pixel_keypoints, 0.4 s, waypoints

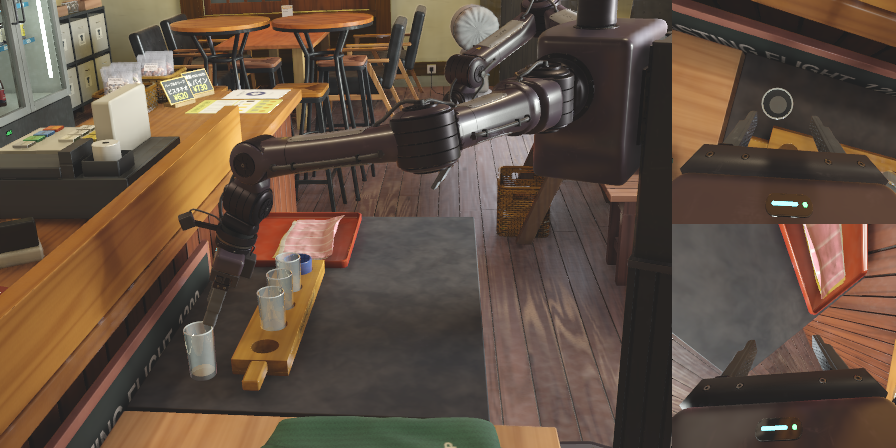R 209 -124 1967, -39 74 55, -77 -59 25, 80. L -215 144 1394, -33 89 32, -6 -35 93, 76. Base. Camera 744, -5 -93 -35

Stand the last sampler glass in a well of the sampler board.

R606365500600441500567406500 L390544495373616495369654495 B500500500
